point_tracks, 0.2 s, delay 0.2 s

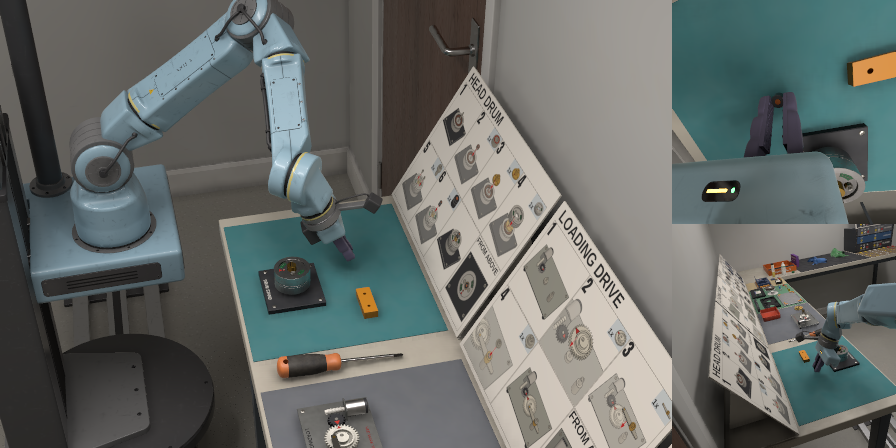R 20 49 1883, 45 67 59, 15 59 -79, 12. Base. Camera 2006, -2 -80 -60
0: (314.7, 204.5, 1.813)
1: (344.9, 245.4, 1.896)
2: (347.8, 256.6, 1.871)
base: (0.000, 0.000, 0.000)

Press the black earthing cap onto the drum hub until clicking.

0: (268.8, 191.5, 1.752)
1: (303.9, 239.5, 1.824)
2: (303.5, 246.8, 1.808)
